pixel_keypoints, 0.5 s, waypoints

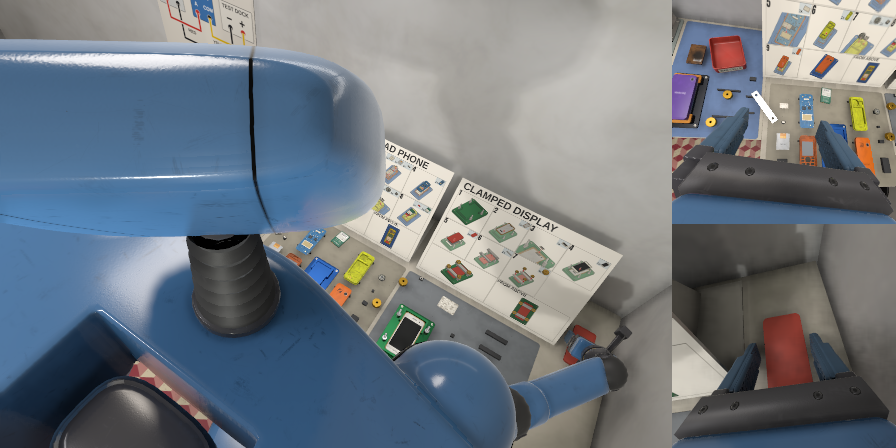R 662 322 1144, 32 0 95, 83 48 -28, 69. L -177 -50 1133, 35 8 93, 77 54 -33, 94. Base. Camera 1879, 8 -60 -80

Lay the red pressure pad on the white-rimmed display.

R755698502732669499757689505 L408462500 B500500500
